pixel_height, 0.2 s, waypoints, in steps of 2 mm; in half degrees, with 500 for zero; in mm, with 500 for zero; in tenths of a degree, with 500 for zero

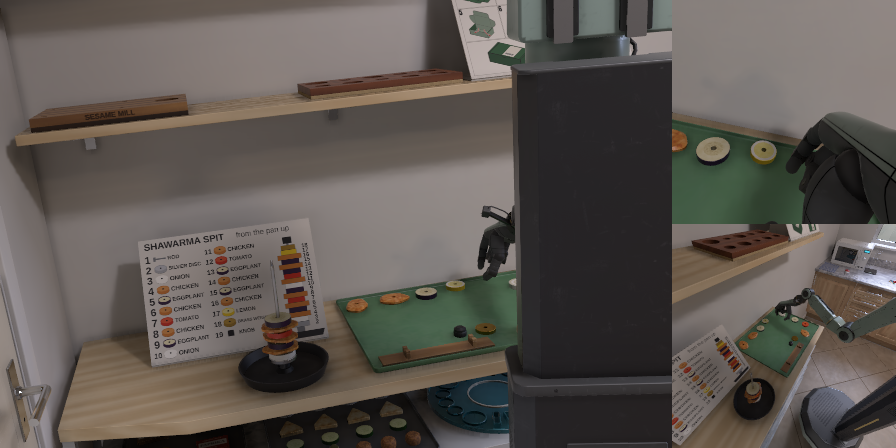R 319 649 1711, -37 93 0, 2 0 100, 39, tips 19 16 140, 20 96 141, 8 52 90, -14 48 80. Base. Camera 1617, -3 28 96, 100 9 0

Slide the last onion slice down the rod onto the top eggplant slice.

R498266482501501499501t500500500i500500500m500500500r500500500 B500500500
